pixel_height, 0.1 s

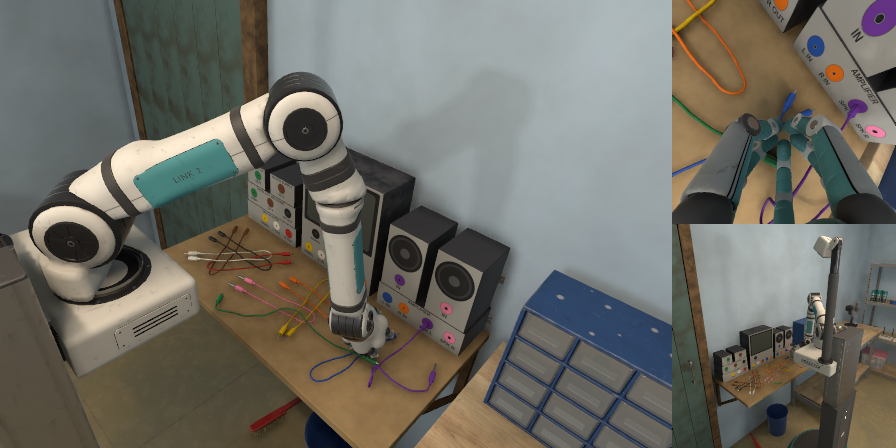R 141 798 733, 29 78 56, 74 19 -64, 15, tips 0 -16 147, 14 -5 146, 9 13 147, -9 12 146, -15 -5 146. Base. Camera 853, 4 55 83, 100 -7 0

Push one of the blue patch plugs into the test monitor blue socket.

R372332054500500500501t500500500i500500500m500499500r500500500l500500500 B500500500
